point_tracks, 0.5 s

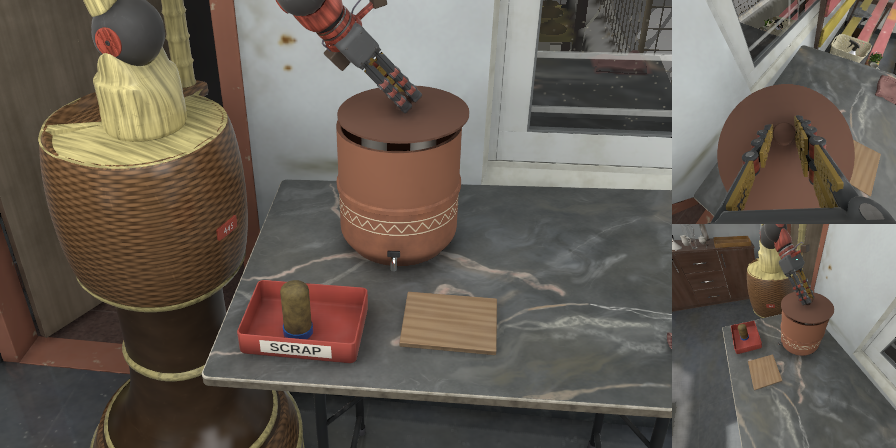R 116 -236 1390, 62 48 62, 39 49 -78, 35. Camera 890, -4 -84 -55
0: (359.6, 50.0, 1.316)
1: (392.8, 86.0, 1.411)
2: (406.7, 96.9, 1.369)

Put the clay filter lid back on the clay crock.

0: (354.8, 61.7, 1.331)
1: (392.0, 100.0, 1.413)
2: (397.0, 104.1, 1.398)
